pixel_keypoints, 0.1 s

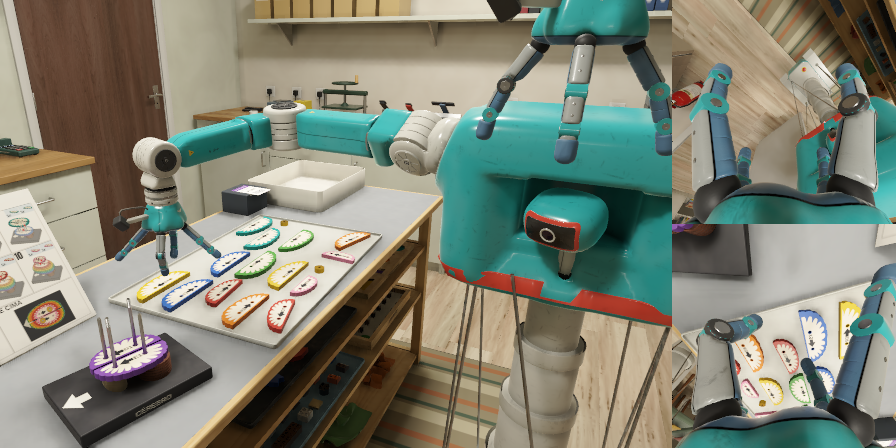R -337 75 974, -1 94 35, -10 -35 93, 64, tips 0 -39 123, 96 0 109, 0 38 123, -96 0 109. L 208 -79 428, -1 94 35, -90 -16 41, 126, tips 0 73 123, 73 0 123, 0 -73 123, -73 0 123. Base. Camera 550, 1 -94 -35

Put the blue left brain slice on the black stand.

R332476539343570541334545534i500500501m500500500r500500500 L757146500 B500500500
